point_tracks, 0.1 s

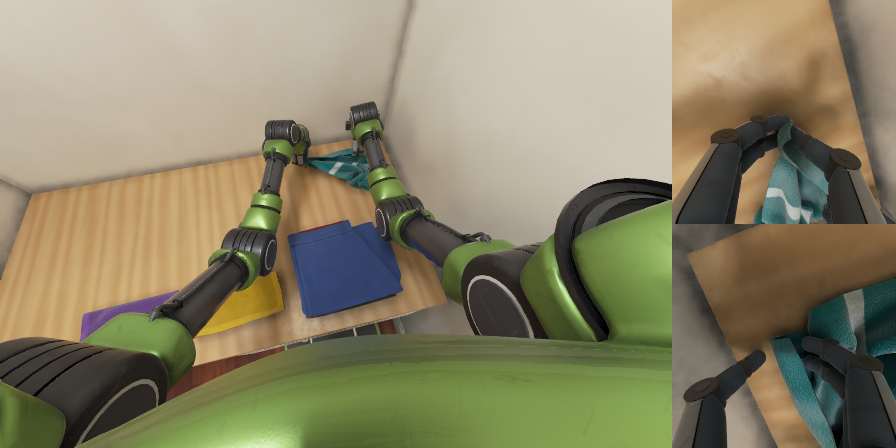R 79 -302 963, 0 38 93, 5 93 -37, 40, tips 0 -29 145, 12 28 146, -12 29 146. L -121 -239 915, 3 34 94, 32 -89 32, 0, tips 0 7 143, 12 -7 145, -12 -8 145. Base. Head -12 64. Camera 1582, 0 -44 -90
0: (357.7, 123.5, 0.852)
1: (354.4, 140.4, 0.974)
2: (355.7, 152.6, 0.952)
3: (0.000, -0.029, 0.145)
4: (0.012, 0.028, 0.146)
5: (-0.012, 0.029, 0.146)
10: (297.1, 137.9, 0.802)
11: (303.7, 157.2, 0.918)
12: (301.8, 161.6, 0.912)
13: (0.000, 0.007, 0.143)
14: (0.012, -0.007, 0.145)
15: (-0.012, -0.008, 0.145)
base: (0.000, 0.000, 0.000)
head: (-0.211, 1.116)

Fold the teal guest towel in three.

0: (358.0, 124.5, 0.853)
1: (354.6, 141.1, 0.975)
2: (355.9, 153.6, 0.953)
5: (-0.012, 0.030, 0.146)
13: (0.000, -0.016, 0.128)
14: (0.012, 0.012, 0.135)
15: (-0.012, 0.013, 0.135)
